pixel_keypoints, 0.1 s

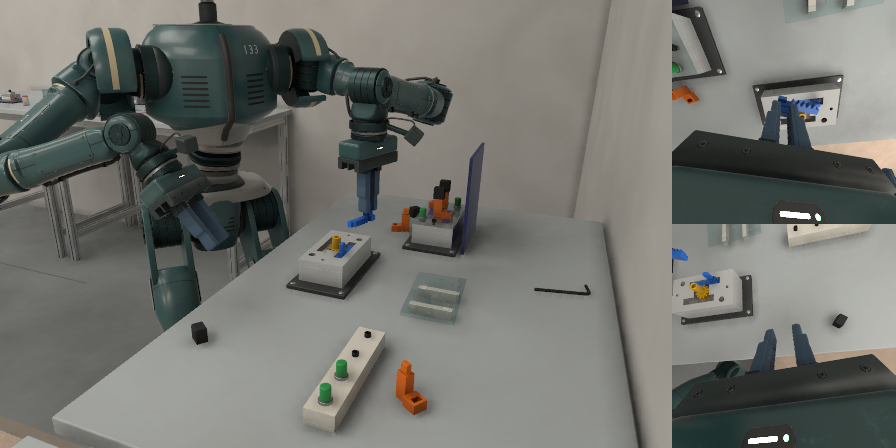R -193 22 851, 61 79 9, -29 33 -90, 24. L 58 -36 969, 0 94 34, -67 26 -69, 11. Base. Camera 438, 1 -94 -35

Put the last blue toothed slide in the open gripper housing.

R331429500 L511375516507473520513469513 B500500500
